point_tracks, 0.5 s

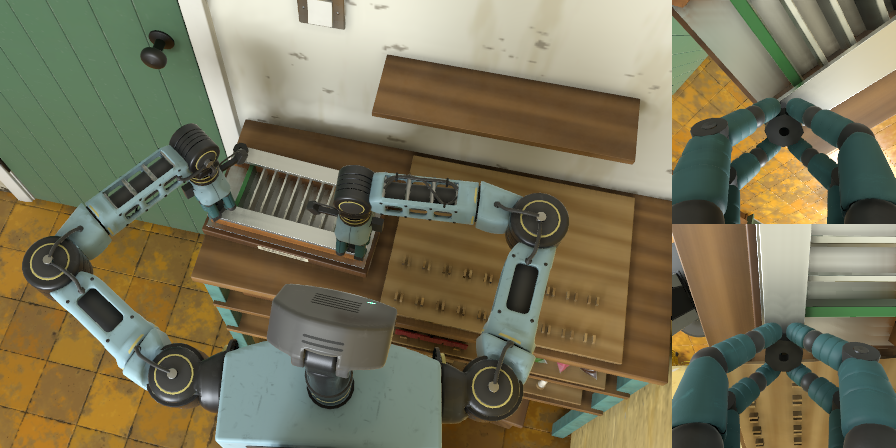R 39 37 1442, 3 43 90, 28 -87 40, 2, tips 19 -9 129, 19 10 130, -19 9 129, -19 -11 130. L -243 -38 1484, 3 43 90, 58 73 -36, 4, tips 19 9 131, 19 -11 131, -19 -10 131, -19 11 131. Base. Camera 1409, -3 -43 -90
0: (354.2, 215.2, 1.334)
1: (353.0, 246.7, 1.438)
2: (356.0, 236.6, 1.447)
3: (0.019, -0.009, 0.129)
4: (0.019, 0.010, 0.130)
5: (-0.019, 0.009, 0.129)
6: (-0.019, -0.011, 0.130)
10: (204.3, 175.4, 1.376)
11: (218.5, 208.4, 1.480)
12: (212.4, 200.0, 1.489)
13: (0.019, 0.009, 0.131)
14: (0.019, -0.011, 0.131)
15: (-0.019, -0.010, 0.131)
16: (-0.019, 0.011, 0.131)
base: (0.000, 0.000, 0.000)

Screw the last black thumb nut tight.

0: (354.8, 214.9, 1.332)
1: (348.8, 242.4, 1.440)
2: (361.2, 239.9, 1.442)
3: (0.019, -0.011, 0.129)
4: (0.019, 0.012, 0.130)
5: (-0.019, 0.011, 0.129)
6: (-0.019, -0.013, 0.131)
10: (204.1, 175.5, 1.376)
11: (210.7, 211.7, 1.477)
12: (220.0, 196.9, 1.491)
13: (0.019, 0.018, 0.131)
14: (0.019, -0.018, 0.131)
15: (-0.019, -0.018, 0.131)
16: (-0.019, 0.018, 0.131)
